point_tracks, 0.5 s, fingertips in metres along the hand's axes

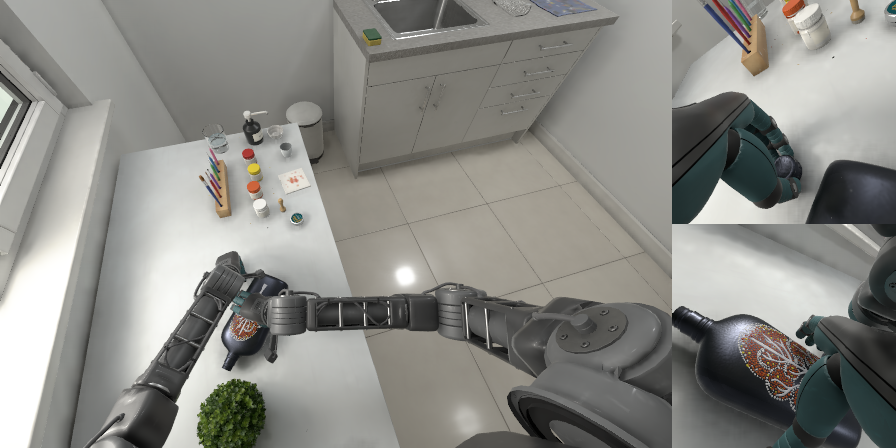R -196 257 734, 0 51 86, -91 -35 21, 96, tips 15 -36 106, 21 130 107, 4 130 109, -13 131 105. L -290 152 843, 0 52 86, 45 76 -46, 22, tips 15 -29 124, 21 -65 125, 4 -66 125, -12 -61 122. Base. Camera 815, 0 -52 -85
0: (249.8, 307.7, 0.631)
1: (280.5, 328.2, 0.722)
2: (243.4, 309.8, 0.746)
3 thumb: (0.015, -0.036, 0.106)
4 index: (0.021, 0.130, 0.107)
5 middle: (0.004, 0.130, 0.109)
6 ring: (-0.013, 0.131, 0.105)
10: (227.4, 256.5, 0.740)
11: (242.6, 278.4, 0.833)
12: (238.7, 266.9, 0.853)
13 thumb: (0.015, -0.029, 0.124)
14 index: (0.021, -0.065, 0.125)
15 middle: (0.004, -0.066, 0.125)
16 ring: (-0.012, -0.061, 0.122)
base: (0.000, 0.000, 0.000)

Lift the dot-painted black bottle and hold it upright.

0: (249.7, 307.8, 0.631)
1: (280.4, 328.3, 0.722)
2: (243.3, 309.8, 0.746)
3 thumb: (0.014, -0.036, 0.107)
5 middle: (0.004, 0.129, 0.109)
6 ring: (-0.013, 0.130, 0.105)
10: (221.9, 249.6, 0.701)
11: (237.7, 271.1, 0.798)
12: (235.1, 263.6, 0.810)
13 thumb: (0.018, -0.055, 0.114)
14 index: (0.020, -0.047, 0.119)
15 middle: (0.004, -0.056, 0.122)
16 ring: (-0.012, -0.060, 0.122)
